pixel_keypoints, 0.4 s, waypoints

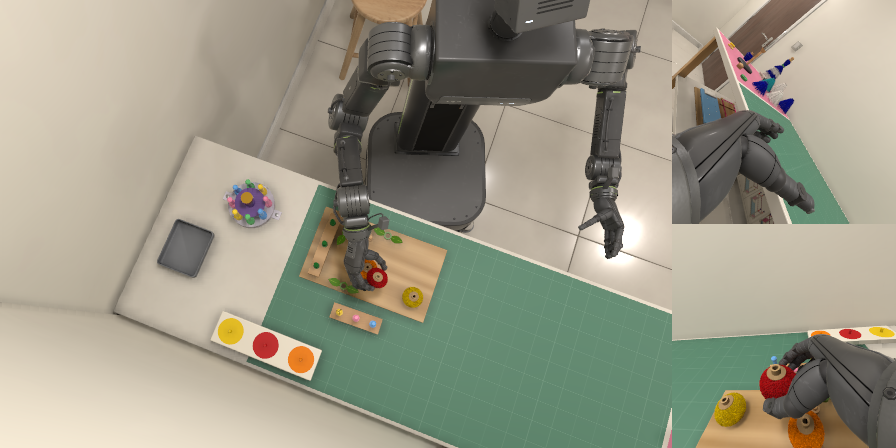R 96 127 1268, 61 56 57, -59 80 -16, 45, tips 12 10 105, 18 68 105, 3 67 105, -10 62 102, -23 64 92. L 650 40 1318, -67 70 -25, -74 -67 8, 81, tips 13 10 103, 18 -89 104, 3 -89 105, -11 -90 102, -24 -88 86. Base. Camera 1384, -2 -21 -98

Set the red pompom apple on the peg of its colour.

R481557496513599492493619495t500502500i500500500m500498500r500499500l500499500 L784473500
